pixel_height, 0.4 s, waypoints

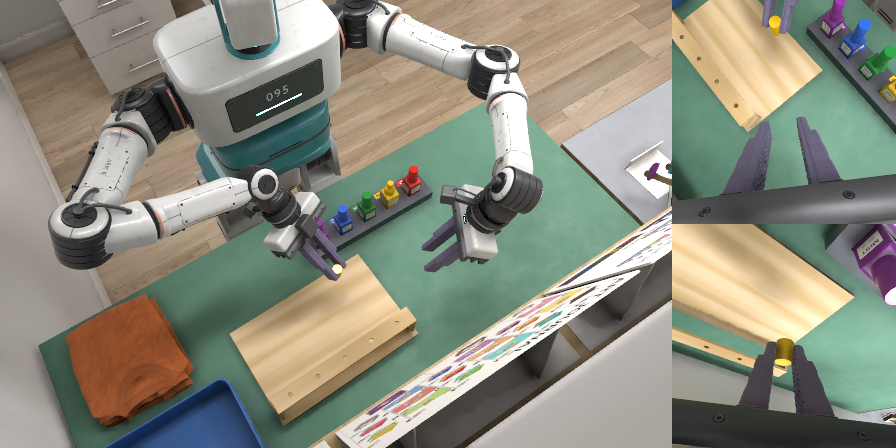R -33 1044 455, 51 80 -31, 51 1 86, 20. L 155 982 451, -41 91 -1, -3 0 100, 33. Base. Camera 1178, -3 88 47, 100 3 0

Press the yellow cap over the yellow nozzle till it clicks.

R364206159501461496480 L430256196500500500500 B500500500
